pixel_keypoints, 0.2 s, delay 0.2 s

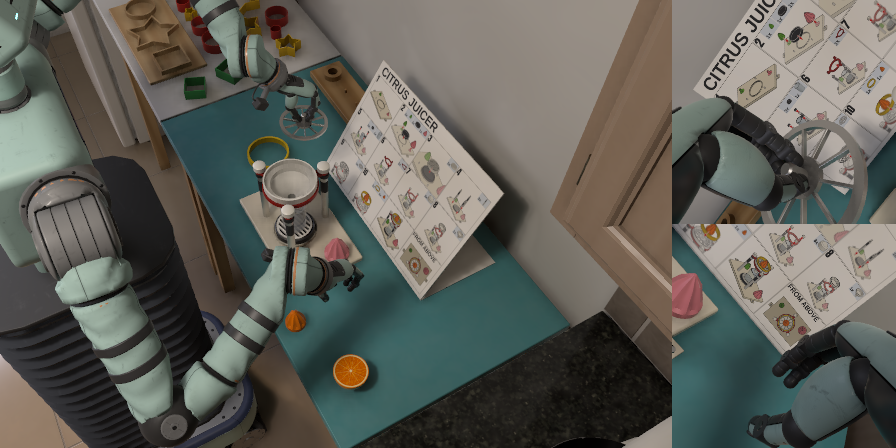R 2 124 1233, 1 58 81, 82 -46 33, 37, tips 13 14 105, 18 64 105, 4 64 105. L -67 -222 1370, 1 58 81, -95 26 -18, 4, tips 12 -30 104, 18 -47 105, 3 -47 104. Base. Camera 1999, -1 -59 -81

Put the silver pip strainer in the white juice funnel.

R500545500487610499513585501t500501499i500500500m500500500 L453323452452390456461388454t501491497i499508497m500502499
